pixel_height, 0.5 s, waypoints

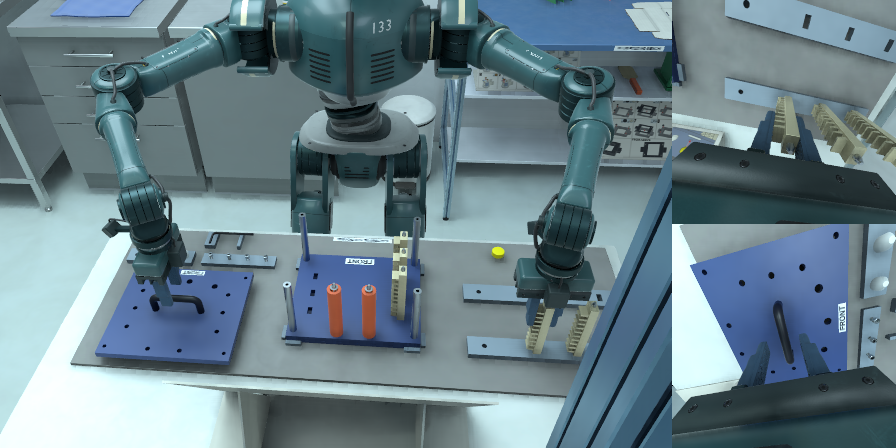R -339 804 723, 0 100 0, 9 0 100, 42. L 319 793 627, 1 100 0, 99 -1 -11, 26. Base. Camera 901, -3 67 74, 100 4 0

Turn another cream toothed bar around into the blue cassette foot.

R170288098 L542303144500500500474 B500500500
